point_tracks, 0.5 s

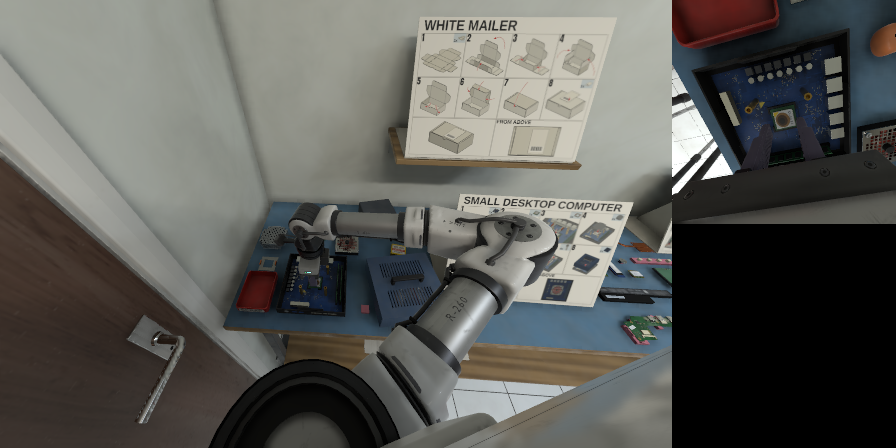R -63 151 653, 0 70 71, 6 -71 70, 34. Base. Head -16 45. Camera 621, 0 -71 -71
0: (310.0, 249.2, 0.568)
1: (312.2, 283.1, 0.634)
2: (314.6, 266.9, 0.672)
base: (0.000, 0.000, 0.000)
head: (-0.287, 0.785)

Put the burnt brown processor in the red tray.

0: (310.9, 255.4, 0.588)
1: (313.1, 287.6, 0.654)
2: (315.2, 271.6, 0.692)
head: (-0.285, 0.785)
